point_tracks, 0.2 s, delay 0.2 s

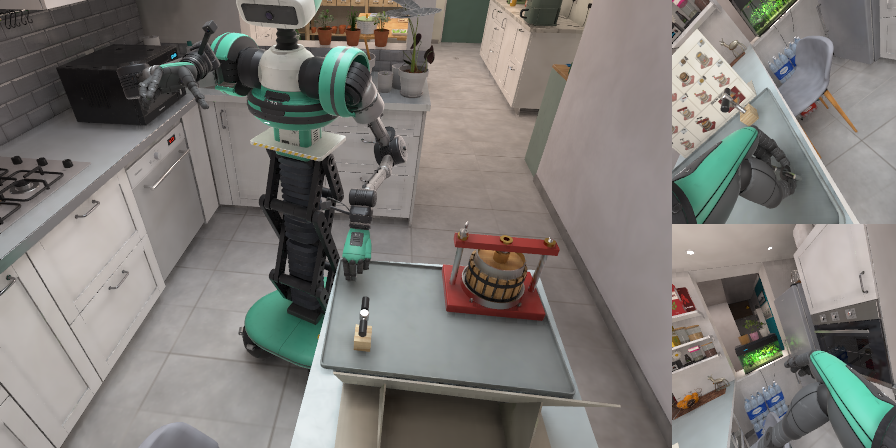R -349 -271 893, 34 85 -42, -81 4 -58, 96, tips 15 -12 123, 21 106 124, 4 106 125, -13 107 122, -28 104 102. L 40 143 1156, 0 81 59, 18 -58 79, 6, tips 15 -31 124, 16 -60 125, 7 -44 65, -10 -41 57, -21 -40 52. Base. Camera 826, 0 -81 -59
0: (167.4, 62.7, 0.943)
1: (202.7, 103.5, 0.927)
2: (147.9, 96.0, 0.859)
3: (0.015, -0.012, 0.123)
4: (0.021, 0.106, 0.124)
5: (0.004, 0.106, 0.125)
6: (-0.013, 0.107, 0.122)
7: (-0.028, 0.104, 0.102)
10: (350.3, 240.4, 1.085)
11: (349.8, 270.3, 1.166)
12: (348.5, 276.5, 1.146)
13: (0.015, -0.031, 0.124)
14: (0.016, -0.060, 0.125)
15: (0.007, -0.044, 0.065)
16: (-0.010, -0.041, 0.057)
17: (-0.021, -0.040, 0.052)
base: (0.000, 0.000, 0.000)

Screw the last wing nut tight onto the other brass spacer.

0: (167.4, 62.7, 0.943)
1: (202.8, 103.5, 0.927)
2: (147.9, 96.0, 0.859)
10: (357.9, 216.0, 1.033)
11: (356.8, 249.7, 1.112)
12: (355.8, 254.4, 1.096)
13: (0.016, -0.038, 0.122)
14: (0.016, -0.054, 0.124)
15: (0.007, -0.045, 0.063)
16: (-0.010, -0.043, 0.056)
17: (-0.022, -0.041, 0.051)
